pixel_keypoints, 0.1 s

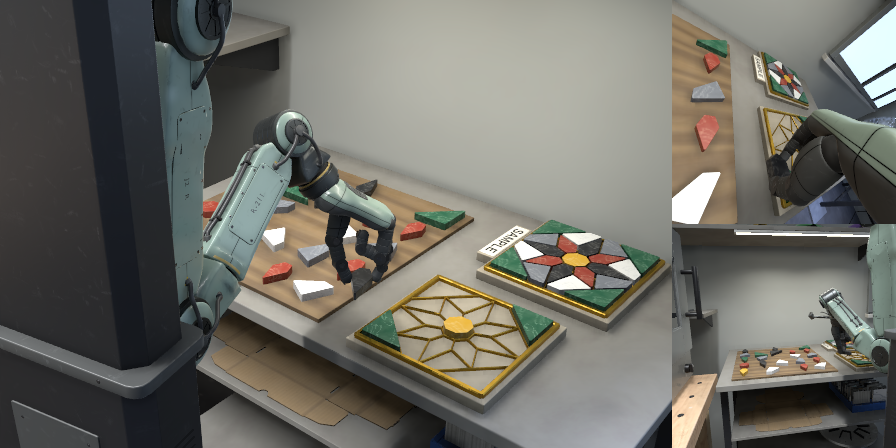R 43 77 1415, 1 95 32, 99 -5 12, 16, tips 20 31 148, 20 79 150, 9 54 76, -14 52 67. Base. Camera 821, 1 -88 -47

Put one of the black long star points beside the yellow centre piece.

R554481481544591482558591479t501510498i501490498m500500501r500500500 B500500500
